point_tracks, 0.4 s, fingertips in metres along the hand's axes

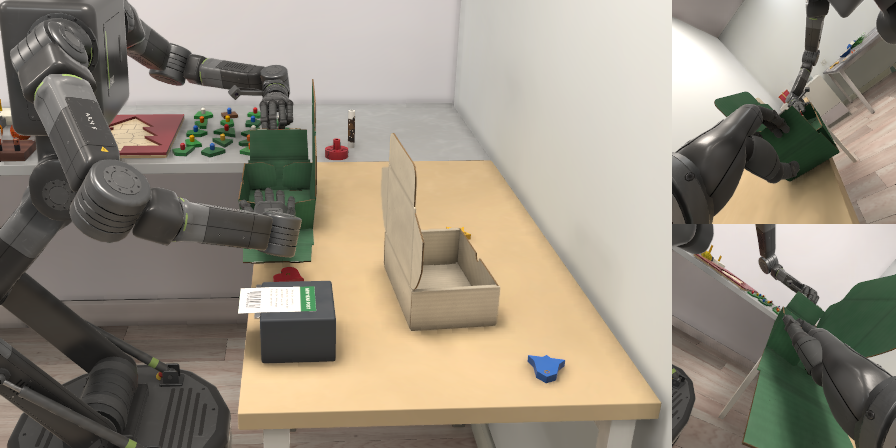R -144 32 1565, -12 53 84, -6 -85 53, 30, tips 56 104 74, 26 144 97, 4 153 102, -17 144 97, -40 123 85. L -148 -191 1807, 9 96 -26, -1 26 96, 48, tips 15 -15 124, 24 -79 125, 6 -79 125, -10 -40 66, -22 -39 60. Base. Camera 1455, 1 -92 -40
0: (265.8, 206.0, 1.465)
1: (263.0, 249.9, 1.552)
2: (262.6, 228.3, 1.578)
3 thumb: (0.056, 0.104, 0.074)
4 index: (0.026, 0.144, 0.097)
5 middle: (0.004, 0.153, 0.102)
6 ring: (-0.017, 0.144, 0.097)
7 little: (-0.040, 0.123, 0.085)
10: (267.2, 92.1, 1.838)
11: (271.7, 145.3, 1.840)
12: (269.5, 134.5, 1.774)
13 thumb: (0.015, -0.015, 0.124)
14 index: (0.024, -0.079, 0.125)
15 middle: (0.006, -0.079, 0.125)
16 ring: (-0.010, -0.040, 0.066)
17 little: (-0.022, -0.039, 0.060)
base: (0.000, 0.000, 0.000)

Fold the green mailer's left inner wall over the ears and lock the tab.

0: (265.7, 209.3, 1.470)
1: (262.2, 253.2, 1.556)
2: (261.9, 233.4, 1.582)
3 thumb: (0.055, 0.104, 0.074)
4 index: (0.027, 0.137, 0.104)
6 ring: (-0.018, 0.145, 0.097)
7 little: (-0.042, 0.121, 0.087)
10: (267.8, 93.0, 1.831)
11: (272.1, 146.3, 1.832)
12: (269.9, 135.0, 1.766)
14 index: (0.024, -0.078, 0.126)
15 middle: (0.006, -0.078, 0.125)
17 little: (-0.021, -0.039, 0.060)
